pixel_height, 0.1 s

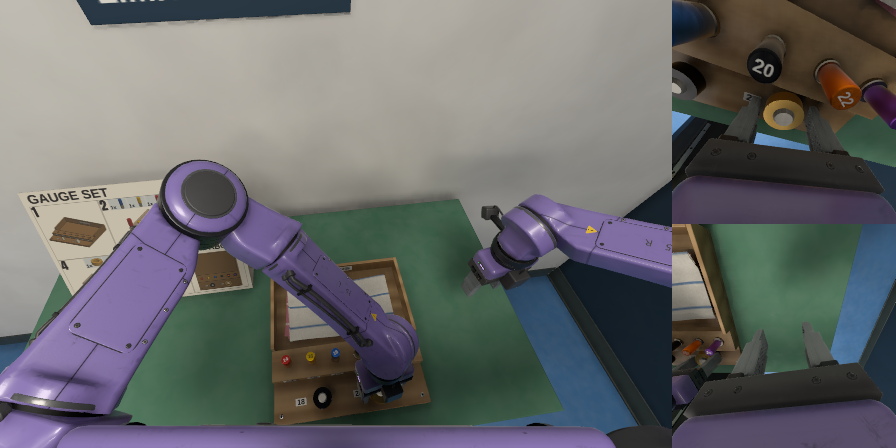R 300 565 257, 0 100 0, 95 0 30, 50. L 91 683 82, 5 99 -16, 95 0 30, 64. Base. Head 0 54. Camera 712, 0 81 59, 100 0 0

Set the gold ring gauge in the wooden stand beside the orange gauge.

R480283147 L381385051500500500500 B500500500
